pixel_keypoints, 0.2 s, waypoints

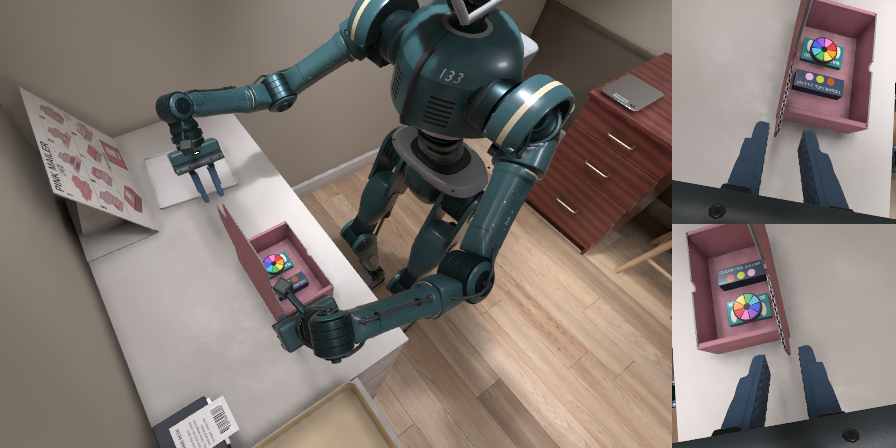R -294 -71 971, 27 87 41, -84 42 -35, 26. L -85 179 801, -37 8 92, 82 -43 37, 26. Base. Camera 977, 5 -58 -81

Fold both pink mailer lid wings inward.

R363404514392467514373479514 L470647542462625536442643537 B500500500
